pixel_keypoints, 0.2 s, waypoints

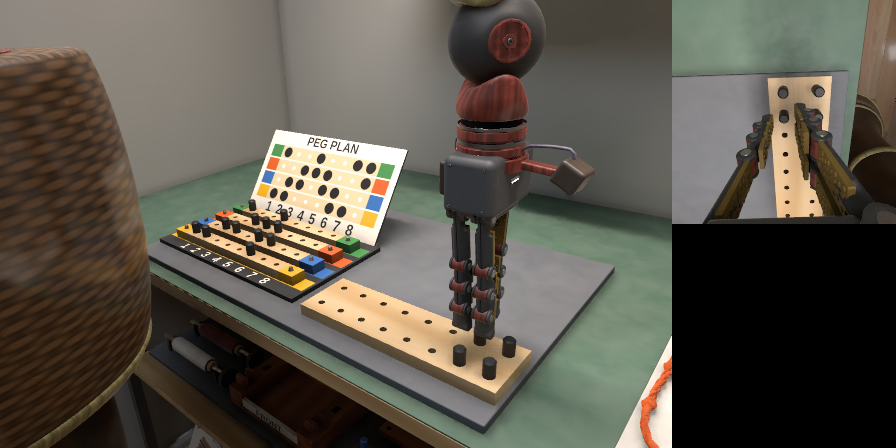R 160 91 561, 7 92 39, -67 33 -67, 26. Camera 386, -6 -92 -39

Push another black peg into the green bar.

R649483508
